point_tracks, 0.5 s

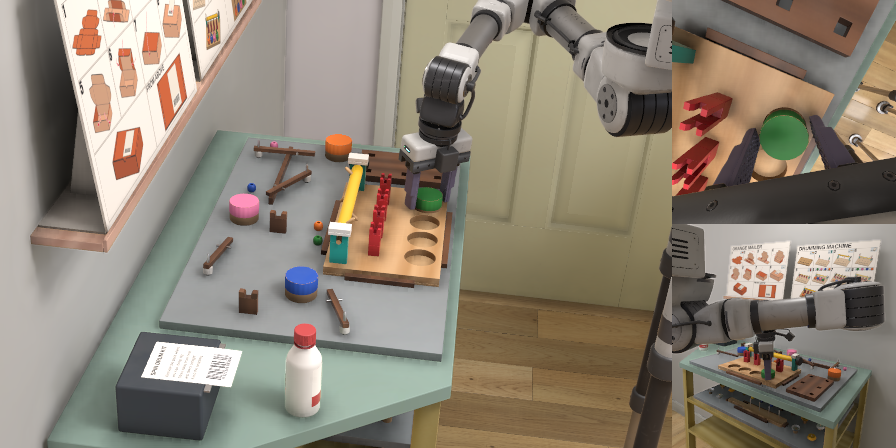R 156 -46 1901, -9 82 57, 89 -20 42, 57. Base. Camera 953, 4 -86 -50
0: (436.8, 135.2, 1.833)
1: (407.2, 200.4, 1.885)
2: (446.0, 192.0, 1.917)
base: (0.000, 0.000, 0.000)

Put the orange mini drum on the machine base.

0: (418.8, 83.5, 1.837)
1: (388.8, 151.7, 1.884)
2: (431.3, 142.5, 1.922)
